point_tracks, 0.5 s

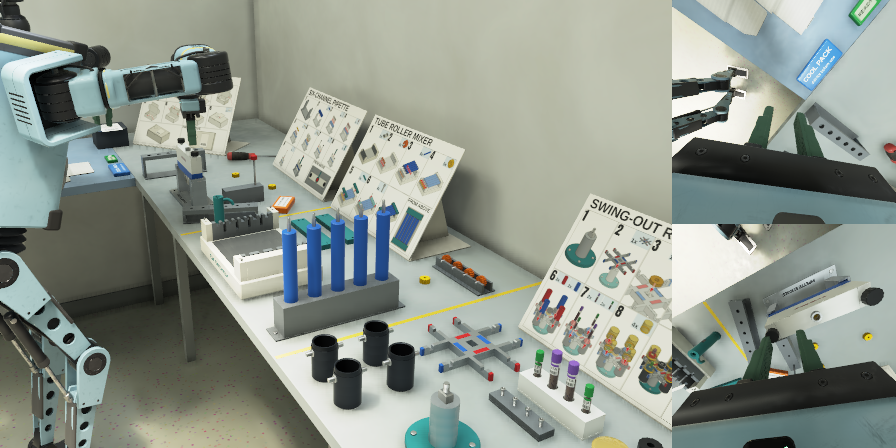R -416 -245 1929, 0 93 38, -28 -36 89, 34. L -747 -322 2146, -1 93 38, 65 -28 71, 30. Base. Camera 1508, 0 -93 -38
0: (187.6, 96.6, 1.884)
1: (191.9, 140.4, 1.905)
2: (190.2, 135.8, 1.953)
10: (97.9, 85.2, 2.101)
11: (109.4, 121.4, 2.164)
12: (95.4, 124.1, 2.128)
base: (0.000, 0.000, 0.000)

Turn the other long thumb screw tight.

0: (184.7, 93.6, 1.903)
1: (196.3, 135.6, 1.938)
2: (180.5, 133.9, 1.958)
10: (97.9, 85.3, 2.101)
11: (109.4, 121.5, 2.164)
12: (95.3, 124.2, 2.128)
